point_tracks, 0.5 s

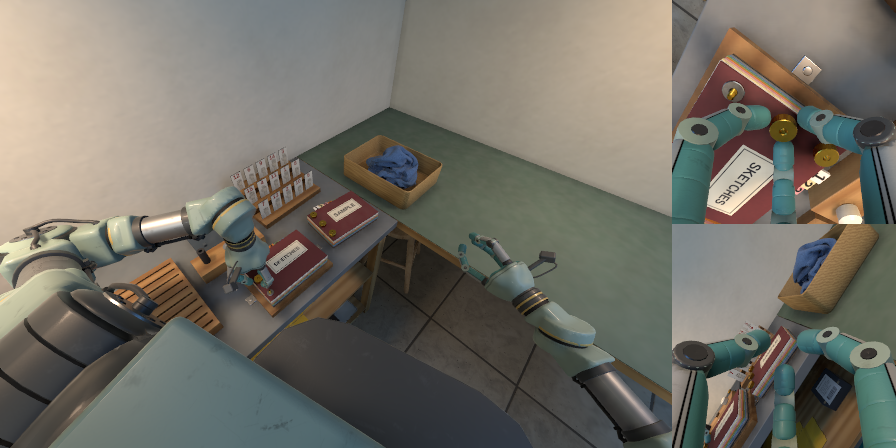R 333 47 632, -39 -68 63, 10 64 76, 26, tips 0 -21 146, 18 10 146, -18 11 146. L -197 136 651, 0 67 75, -92 29 -27, 25, tips 0 21 146, 18 -10 147, -18 -11 146. Base. Head 28 48. Camera 646, 0 -66 -75
0: (510.9, 282.6, 0.556)
1: (473.9, 236.6, 0.614)
2: (468.3, 247.7, 0.649)
3: (0.000, -0.021, 0.146)
4: (0.018, 0.010, 0.146)
5: (-0.018, 0.011, 0.146)
10: (244.6, 248.6, 0.561)
11: (247.8, 280.0, 0.645)
12: (265.8, 273.7, 0.657)
13: (0.000, 0.021, 0.146)
14: (0.018, -0.010, 0.147)
15: (-0.018, -0.011, 0.146)
base: (0.000, 0.000, 0.000)
head: (0.483, 0.844)

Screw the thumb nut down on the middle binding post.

0: (510.8, 282.6, 0.556)
1: (473.8, 236.6, 0.614)
2: (468.2, 247.7, 0.649)
3: (0.000, -0.022, 0.146)
10: (244.8, 248.3, 0.561)
11: (252.2, 276.9, 0.650)
12: (261.7, 276.3, 0.651)
13: (0.000, 0.014, 0.145)
14: (0.010, -0.005, 0.144)
15: (-0.010, -0.006, 0.144)
head: (0.481, 0.844)
